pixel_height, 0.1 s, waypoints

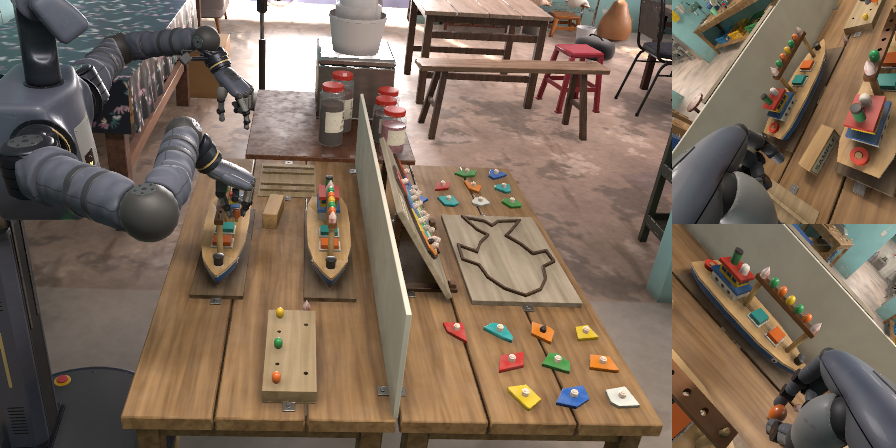R -176 723 1344, 2 100 0, 96 -2 29, 4, tips 16 33 124, 18 59 126, 7 45 63, -10 42 56, -22 42 51. L -235 672 1761, 0 100 0, -84 0 55, 47, tips 15 -4 124, 15 -89 125, 7 -43 74, -10 -40 66, -21 -39 59. Camera 914, 3 48 88, 100 -6 0

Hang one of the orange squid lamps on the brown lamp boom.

R229187214501500501496t504517494i502483493m500500500r500501500l501499501 L233120243500500500499t500500500i500500500m500500500r500499499l501500499
